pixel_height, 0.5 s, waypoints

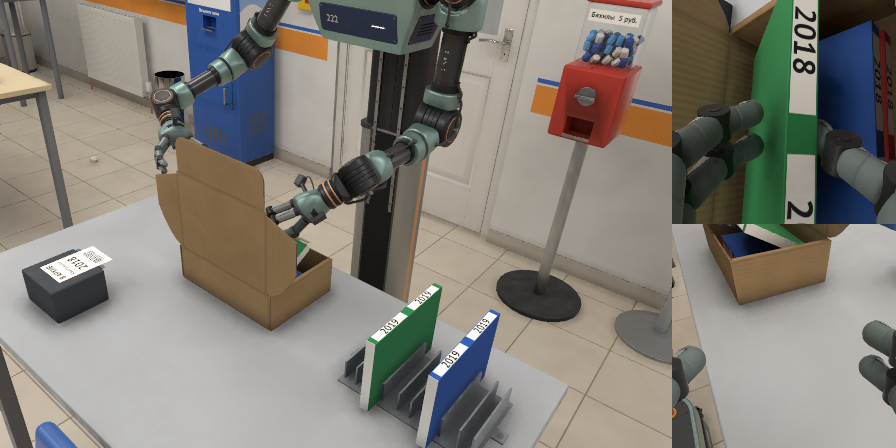R -360 596 1331, 41 38 -83, -89 -4 -45, 95, tips 0 -58 146, 12 55 147, -12 55 147. L -114 617 1030, -81 58 -10, 44 71 55, 24, tips 0 21 146, 12 -20 146, -12 -20 147. Base. Camera 732, 3 49 87, 100 -6 0

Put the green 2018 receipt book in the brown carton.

R183153181488479521481t500513500i500488500m500488500 L273224130512501491518t500511499i500493500m500493499 B500500500
